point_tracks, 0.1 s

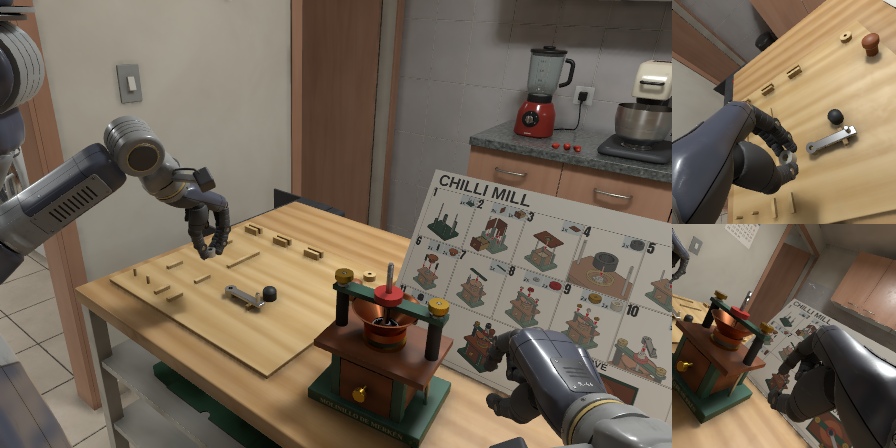R 173 172 534, -20 44 87, 3 -89 46, 12, tips 15 28 125, 15 65 126, 6 44 74, -10 40 66, -22 40 59. L -220 43 854, -3 91 41, -49 35 -80, 11, tips 15 -33 124, 24 -57 125, 6 -61 125, -10 -42 56, -22 -42 51. Base. Camera 1392, 3 -92 -40
0: (559.6, 358.6, 0.429)
1: (494.8, 395.6, 0.526)
2: (491.5, 365.4, 0.541)
3: (0.015, 0.028, 0.125)
4: (0.015, 0.065, 0.126)
5: (0.006, 0.044, 0.074)
6: (-0.010, 0.040, 0.066)
7: (-0.022, 0.040, 0.059)
10: (203.7, 182.9, 0.805)
11: (203.1, 251.3, 0.842)
12: (215.3, 244.5, 0.866)
13: (0.015, -0.033, 0.124)
14: (0.024, -0.057, 0.125)
15: (0.006, -0.061, 0.125)
16: (-0.010, -0.042, 0.056)
17: (-0.022, -0.042, 0.051)
base: (0.000, 0.000, 0.000)

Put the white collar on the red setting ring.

0: (559.6, 358.7, 0.428)
1: (494.8, 395.7, 0.526)
2: (491.5, 365.6, 0.541)
3: (0.015, 0.027, 0.124)
4: (0.015, 0.066, 0.125)
6: (-0.010, 0.040, 0.067)
7: (-0.021, 0.040, 0.058)
10: (223.7, 178.3, 0.772)
11: (224.1, 248.4, 0.813)
12: (232.4, 244.0, 0.828)
13: (0.016, -0.045, 0.121)
14: (0.023, -0.052, 0.124)
15: (0.005, -0.055, 0.122)
17: (-0.021, -0.041, 0.051)
